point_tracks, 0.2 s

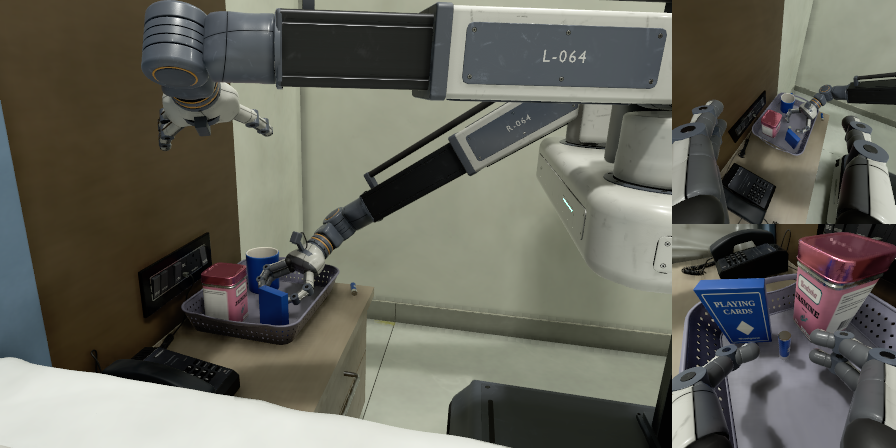R -134 157 1060, -59 64 -49, -76 -23 61, 51, tips 0 -34 134, 12 34 136, -12 34 137. L -179 -135 727, -9 17 98, 99 -9 10, 126, tips 0 75 145, 12 -74 147, -12 -74 147. Camera 507, 0 -96 -29
0: (307.3, 258.2, 1.119)
1: (284.2, 300.9, 1.038)
2: (261.9, 290.2, 1.082)
3: (0.000, -0.034, 0.134)
4: (0.012, 0.034, 0.136)
5: (-0.012, 0.034, 0.137)
10: (199.3, 98.0, 0.609)
11: (263.9, 128.3, 0.734)
12: (163.8, 135.5, 0.719)
13: (0.000, 0.075, 0.145)
14: (0.012, -0.074, 0.147)
15: (-0.012, -0.074, 0.147)

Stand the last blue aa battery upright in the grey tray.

0: (321.5, 239.8, 1.123)
1: (300.4, 284.9, 1.051)
2: (278.0, 274.6, 1.105)
3: (0.000, -0.038, 0.137)
4: (0.012, 0.037, 0.138)
5: (-0.012, 0.037, 0.138)
10: (199.5, 97.8, 0.609)
11: (264.0, 128.2, 0.734)
12: (163.9, 135.4, 0.719)
